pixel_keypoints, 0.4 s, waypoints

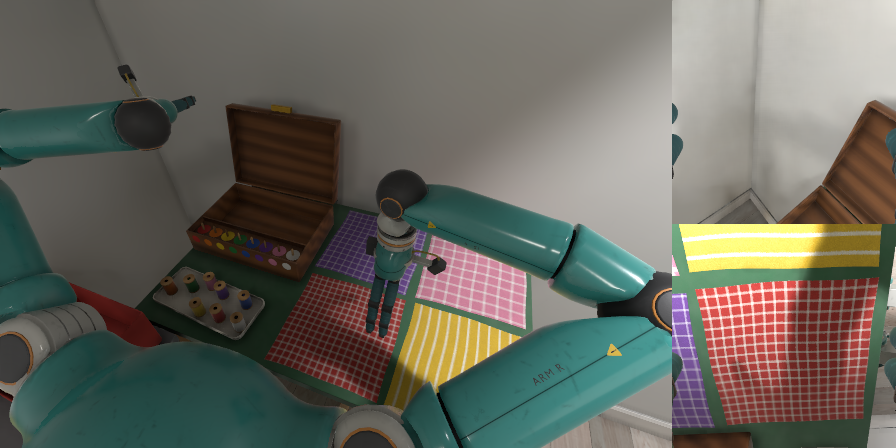R 98 132 630, 3 73 68, -38 64 -67, 126, tips 0 -75 146, 12 74 147, -12 74 147. L -371 -232 687, -39 -37 84, 89 -37 25, 126, tips 0 75 145, 12 -74 147, -12 -74 147. Base. Camera 1479, -3 -73 -68

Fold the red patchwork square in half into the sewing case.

R557538500t500500500i500500500m500500500 L358382562383374572326429556 B500500500
